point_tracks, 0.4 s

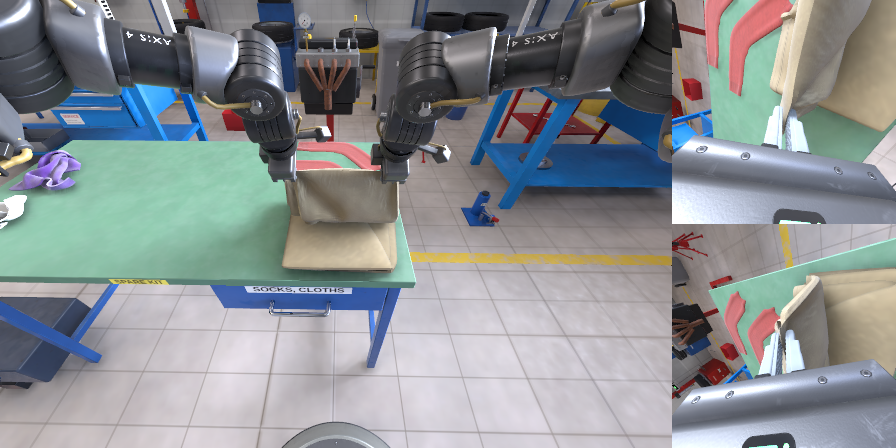R 117 -120 613, 0 22 97, 0 97 -22, 7. L -107 -124 616, 0 23 97, 0 97 -23, 7. Base. Head 0 45. Camera 1349, 0 -71 -71
0: (395.5, 147.5, 0.496)
1: (383.7, 167.8, 0.616)
2: (384.1, 178.3, 0.610)
10: (280.0, 145.4, 0.499)
11: (290.4, 176.7, 0.613)
12: (290.8, 166.5, 0.619)
base: (0.000, 0.000, 0.000)
head: (0.000, 0.785)

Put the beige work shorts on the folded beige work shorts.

0: (396.2, 165.5, 0.494)
1: (384.1, 181.1, 0.614)
2: (384.5, 191.3, 0.609)
10: (279.9, 163.8, 0.497)
11: (290.5, 190.0, 0.612)
12: (290.9, 179.8, 0.617)
